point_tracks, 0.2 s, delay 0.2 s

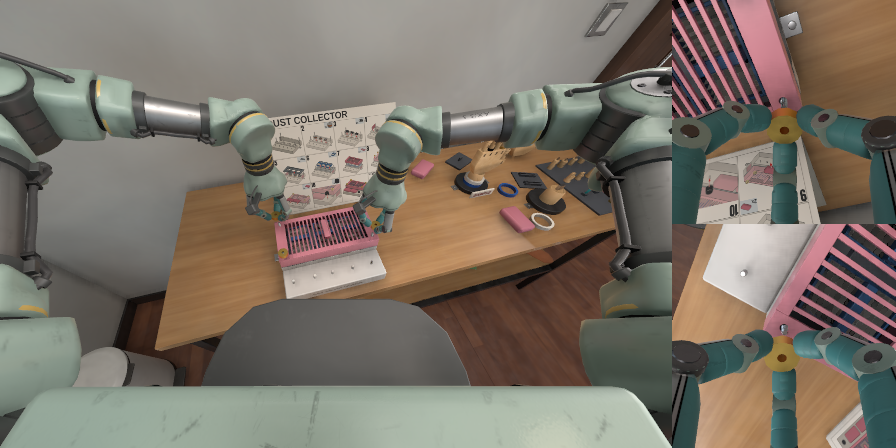R 100 0 571, -7 65 76, -26 -75 61, 18, tips 0 -17 145, 13 8 146, -16 9 146. L -159 -28 590, 0 61 79, -90 35 -27, 19, tips 0 19 146, 16 -9 146, -14 -7 146. Base. Head 0 52. Camera 589, 0 -61 -79
0: (385.6, 186.5, 0.480)
1: (376.9, 228.6, 0.559)
2: (371.4, 217.4, 0.582)
3: (0.000, -0.017, 0.145)
4: (0.013, 0.008, 0.146)
5: (-0.016, 0.009, 0.146)
10: (262.9, 177.2, 0.495)
11: (267.1, 215.0, 0.584)
12: (281.6, 210.0, 0.595)
13: (0.000, 0.019, 0.146)
14: (0.016, -0.009, 0.146)
15: (-0.014, -0.007, 0.146)
base: (0.000, 0.000, 0.000)
head: (-0.001, 0.905)

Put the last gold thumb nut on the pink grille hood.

0: (383.4, 190.2, 0.488)
1: (374.0, 228.5, 0.572)
2: (370.8, 222.0, 0.586)
3: (-0.001, 0.001, 0.135)
4: (-0.010, -0.004, 0.131)
5: (0.009, -0.005, 0.129)
10: (265.7, 182.8, 0.512)
11: (272.2, 217.8, 0.604)
12: (280.7, 214.8, 0.610)
13: (0.000, 0.006, 0.140)
14: (0.000, -0.001, 0.137)
15: (0.004, 0.003, 0.135)
